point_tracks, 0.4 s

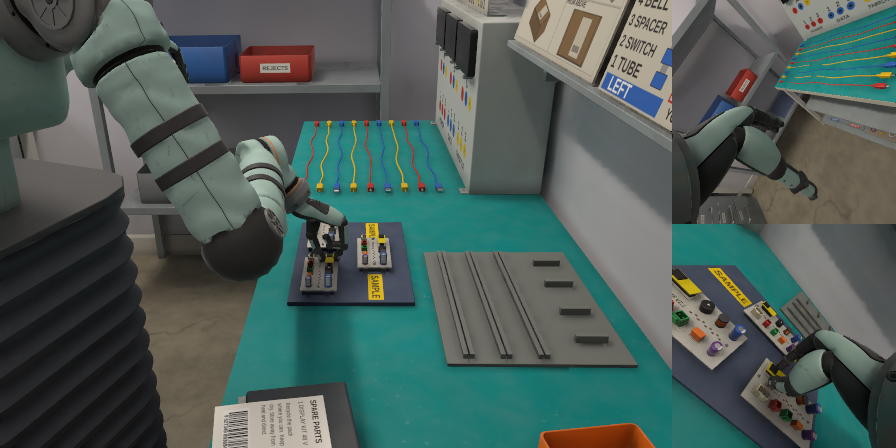R -11 54 1024, 5 91 41, 100 -4 -3, 4, tips 13 28 104, 13 52 105, 5 37 61. L -351 -300 1271, 1 91 42, -39 39 -84, 81, tips 13 10 103, 18 -89 104, 3 -89 105. Base. Camera 511, -2 -91 -42
0: (324.3, 189.1, 0.974)
1: (321.3, 254.8, 1.024)
2: (335.4, 254.2, 1.023)
3: (0.013, 0.028, 0.104)
4: (0.013, 0.052, 0.105)
5: (0.005, 0.037, 0.061)
10: (161.9, 22.5, 1.221)
11: (154.4, 86.5, 1.229)
12: (183.6, 77.3, 1.313)
13: (0.013, 0.010, 0.103)
14: (0.018, -0.089, 0.104)
15: (0.003, -0.089, 0.105)
base: (0.000, 0.000, 0.000)

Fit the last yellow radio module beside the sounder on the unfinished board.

0: (324.3, 189.0, 0.974)
1: (320.8, 254.8, 1.024)
2: (335.9, 254.2, 1.023)
3: (0.013, 0.026, 0.104)
4: (0.013, 0.053, 0.105)
10: (161.9, 22.5, 1.221)
11: (154.4, 86.5, 1.229)
12: (183.7, 77.3, 1.313)
